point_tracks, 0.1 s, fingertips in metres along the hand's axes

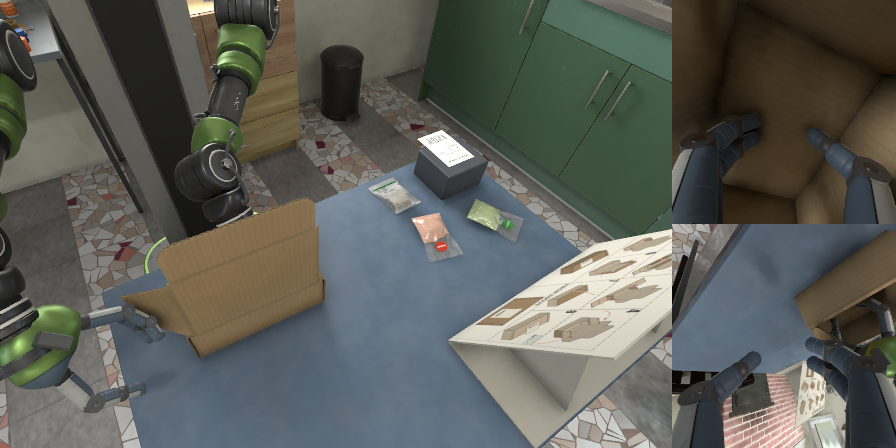R -259 181 510, 62 39 68, 4 -88 47, 49, tips 0 -34 145, 12 31 147, -12 32 147. L -147 114 706, -3 69 73, 72 52 -47, 50, tips 0 34 145, 12 -33 147, -12 -33 147. Base. Camera 640, 3 -64 -77
0: (36.8, 343.1, 0.428)
1: (133.1, 387.1, 0.494)
2: (147.4, 332.9, 0.526)
3 thumb: (0.000, -0.034, 0.145)
4 index: (0.012, 0.031, 0.147)
5 middle: (-0.012, 0.032, 0.147)
10: (245.7, 242.7, 0.619)
11: (266.9, 296.6, 0.690)
12: (243.5, 274.0, 0.722)
13 thumb: (0.000, 0.034, 0.145)
14 index: (0.012, -0.033, 0.147)
15 middle: (-0.012, -0.033, 0.147)
base: (0.000, 0.000, 0.000)

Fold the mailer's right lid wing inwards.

0: (55.4, 318.8, 0.441)
1: (148.2, 362.5, 0.509)
2: (159.0, 310.0, 0.542)
4 index: (0.012, 0.033, 0.147)
10: (247.2, 245.1, 0.632)
11: (269.0, 299.5, 0.700)
12: (244.5, 276.8, 0.735)
14 index: (0.012, -0.035, 0.150)
15 middle: (-0.012, -0.038, 0.147)
